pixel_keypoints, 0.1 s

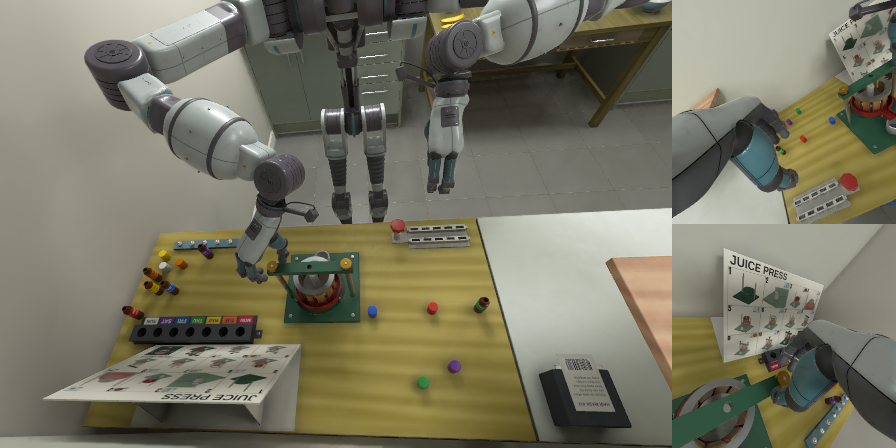R -162 104 763, 12 54 83, -76 59 -27, 41, tips 23 28 153, 33 90 154, 9 89 154. L 230 -119 710, 12 56 82, 3 -83 56, 59, tips 21 -18 153, 34 -98 155, 9 -98 155. Base. Camera 899, -13 -55 -82

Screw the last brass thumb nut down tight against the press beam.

R418524502442543510428578491t499497500i501500500m500501500 L605361500594404503599444497t500500500i500500500m500501500 B500500500
